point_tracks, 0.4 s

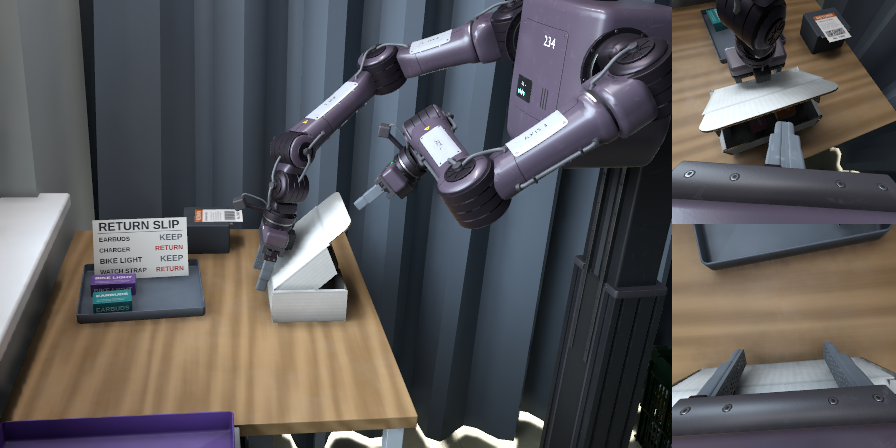R -162 108 1637, -32 89 33, -15 -39 91, 90. L 53 -44 1589, -70 56 44, 28 -36 89, 0. Base. Camera 792, 6 -92 -39
0: (275.5, 223.5, 1.597)
1: (260.8, 285.2, 1.587)
2: (257.9, 262.0, 1.686)
10: (403.2, 167.7, 1.536)
11: (361.8, 200.3, 1.598)
12: (359.4, 203.5, 1.580)
base: (0.000, 0.000, 0.000)

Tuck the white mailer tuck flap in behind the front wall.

0: (276.1, 224.6, 1.598)
1: (260.8, 286.1, 1.588)
2: (258.0, 262.9, 1.688)
10: (402.0, 168.2, 1.536)
11: (360.6, 200.7, 1.598)
12: (358.2, 203.9, 1.580)
